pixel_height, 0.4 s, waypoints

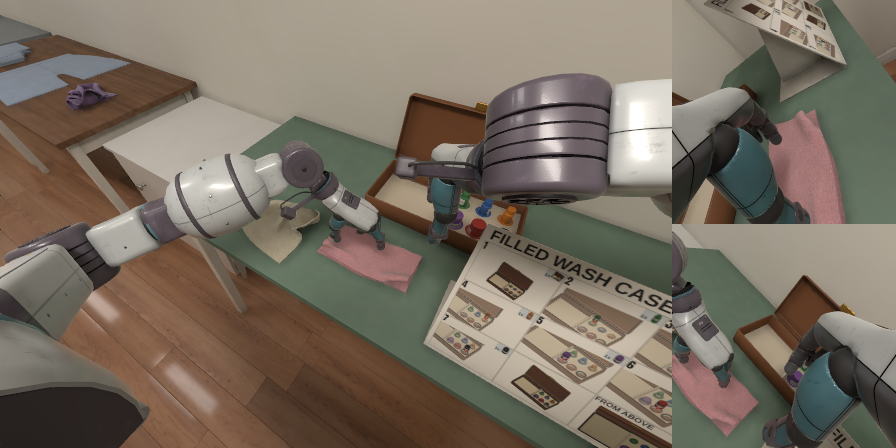R 165 346 323, 1 100 5, 18 -5 98, 44, tips 21 14 153, 22 102 154, 9 55 93. L 57 564 431, 11 99 9, -96 8 28, 61, tips 22 -3 154, 22 -113 155, 9 -54 93. Base. Head 22 49. Camera 650, 0 76 65, 100 0 0

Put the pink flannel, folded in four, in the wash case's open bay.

R446191357500500500499t500499499i500501500m500500500 L366241087503527500500t500500500i500500500m500500500 B500500500
